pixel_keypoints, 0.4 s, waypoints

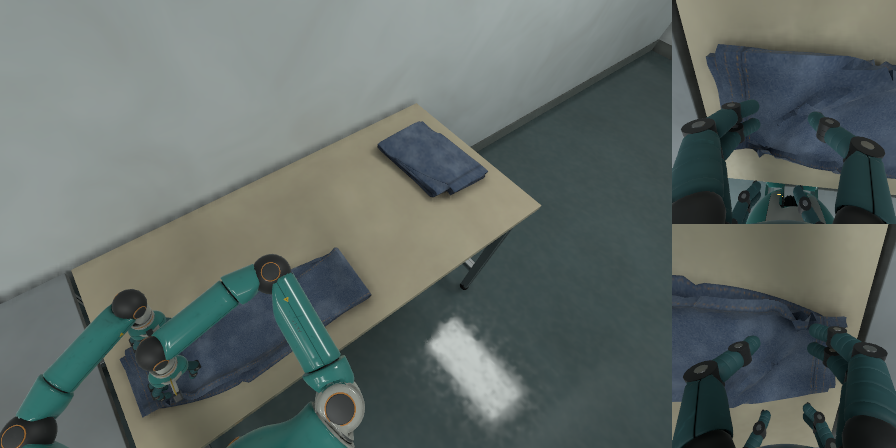R -414 419 1012, -9 60 80, -81 42 -41, 53, tips 0 -35 145, 12 35 146, -12 34 146. L -495 322 1076, -8 58 81, 80 -45 40, 54, tips 0 36 145, 12 -35 146, -12 -35 146. Base. Camera 1195, 3 -56 -83

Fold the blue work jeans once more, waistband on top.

R279748505315746507285775511t500500500i500500500m500501500 L263688495300691498271718501t500500500i500500500m500500500 B500500500
